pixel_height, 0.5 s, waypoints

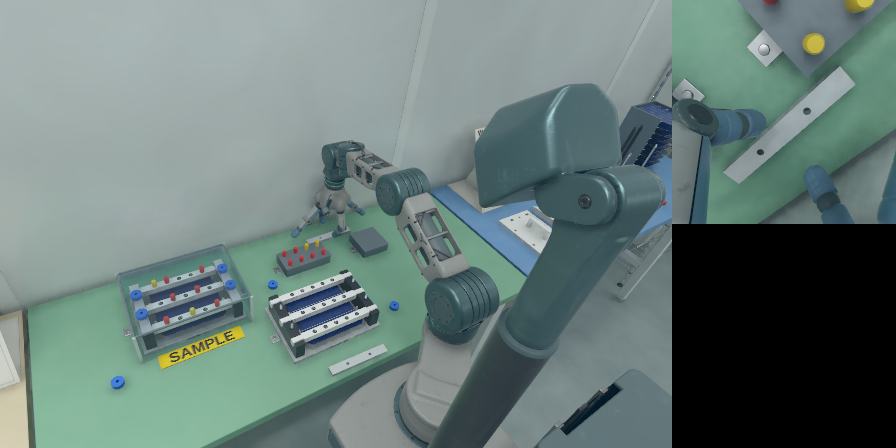R 65 875 1027, 0 100 0, -53 0 85, 52, tips 0 -33 158, 124 0 138, 0 38 158, -124 0 138. Base. Camera 921, 6 64 76, 100 -10 0

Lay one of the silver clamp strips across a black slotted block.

R328227040500500500473t500513498i498500502m500483497r500500500 B500500500
